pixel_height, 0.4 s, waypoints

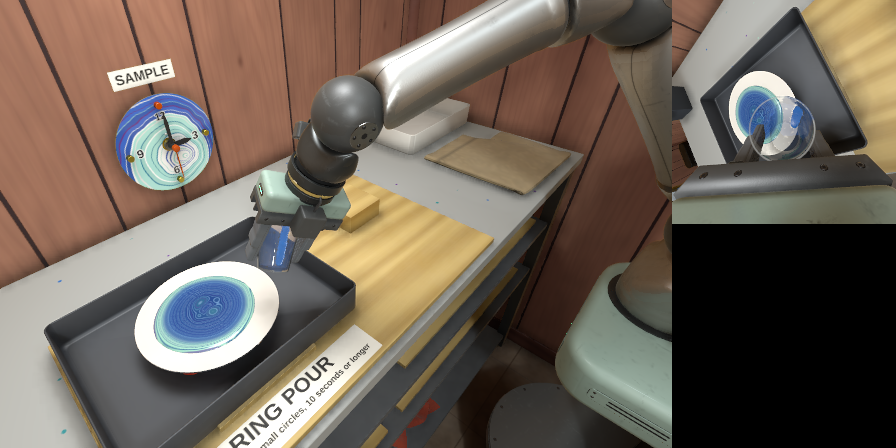R -93 350 400, -45 89 6, 84 41 36, 55. Camera 490, -1 61 80, 100 2 0

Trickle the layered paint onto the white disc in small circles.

R360227111527504491497
